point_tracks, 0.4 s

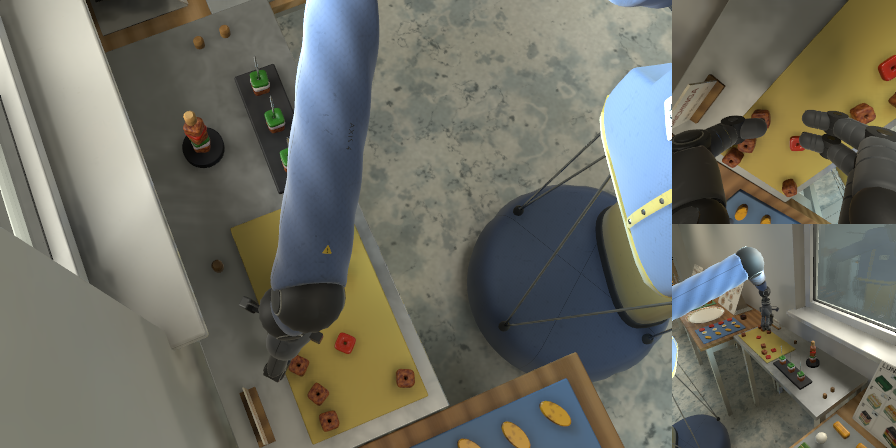R -65 189 1259, 0 27 96, 46 -86 24, 40, tips 0 -32 158, 15 30 160, -15 30 160. Base. Camera 1342, 0 -28 -96
0: (292.2, 324.9, 1.143)
1: (288.1, 350.4, 1.252)
2: (304.7, 319.1, 1.266)
3: (0.000, -0.032, 0.158)
4: (0.015, 0.030, 0.160)
5: (-0.015, 0.030, 0.160)
base: (0.000, 0.000, 0.000)

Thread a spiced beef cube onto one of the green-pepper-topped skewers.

0: (294.9, 356.5, 1.158)
1: (290.8, 380.2, 1.266)
2: (305.3, 348.1, 1.281)
